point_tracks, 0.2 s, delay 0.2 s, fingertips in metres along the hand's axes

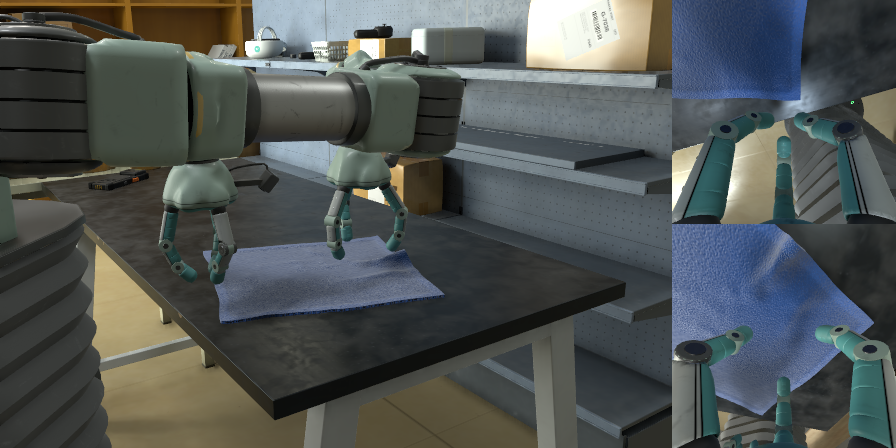R 36 27 1023, 2 96 27, 38 24 -89, 82, tips 0 -48 147, 42 24 146, -44 25 147. L -173 61 897, 3 96 27, 69 18 -70, 27, tips 0 22 147, 18 -11 147, -18 -10 147. Camera 1109, -2 -96 -27
0: (357.7, 163.1, 0.990)
1: (345.6, 232.0, 1.068)
2: (372.8, 249.7, 0.977)
3 thumb: (0.000, -0.048, 0.147)
4 index: (0.042, 0.024, 0.146)
5 middle: (-0.044, 0.025, 0.147)
10: (198.8, 181.0, 0.865)
11: (215.9, 272.5, 0.881)
12: (196.4, 264.7, 0.914)
13 thumb: (0.000, 0.022, 0.147)
14 index: (0.018, -0.011, 0.147)
15 middle: (-0.018, -0.010, 0.147)

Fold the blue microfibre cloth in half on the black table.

0: (392.9, 165.3, 0.966)
1: (375.8, 237.7, 1.034)
2: (411.6, 251.6, 0.964)
3 thumb: (0.000, -0.042, 0.147)
4 index: (0.035, 0.020, 0.147)
5 middle: (-0.035, 0.020, 0.147)
10: (206.3, 186.5, 0.865)
11: (223.4, 278.0, 0.880)
12: (203.0, 269.9, 0.914)
14 index: (0.019, -0.011, 0.147)
15 middle: (-0.019, -0.011, 0.147)
